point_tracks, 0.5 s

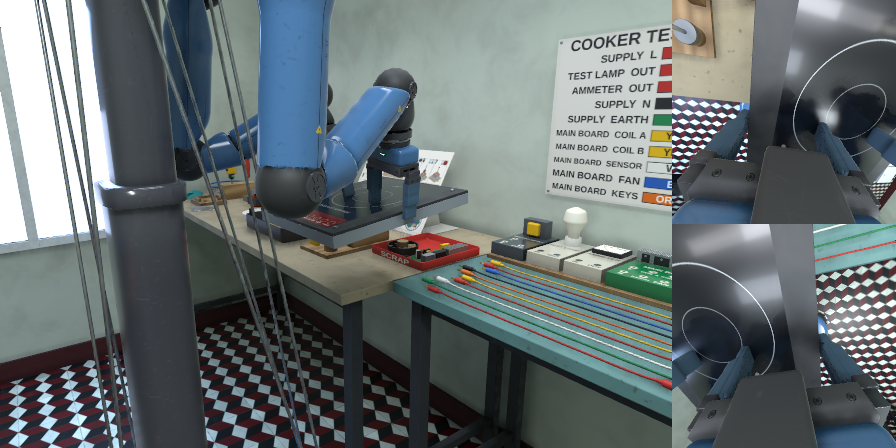R 111 -40 935, 2 91 42, 57 33 -75, 94. L 0 -77 1096, 20 97 17, 54 4 -84, 94. Base. Camera 412, -2 -97 -24
0: (392.1, 144.6, 0.884)
1: (372.4, 194.9, 0.978)
2: (410.1, 212.1, 0.892)
10: (324.6, 139.3, 1.076)
11: (348.5, 189.6, 1.048)
12: (322.3, 190.7, 1.144)
base: (0.000, 0.000, 0.000)

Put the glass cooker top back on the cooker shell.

0: (388.6, 142.9, 0.892)
1: (368.9, 192.1, 0.987)
2: (406.0, 209.8, 0.903)
10: (326.6, 138.3, 1.068)
11: (351.5, 188.4, 1.039)
12: (325.1, 190.5, 1.135)
base: (0.002, 0.023, 0.000)
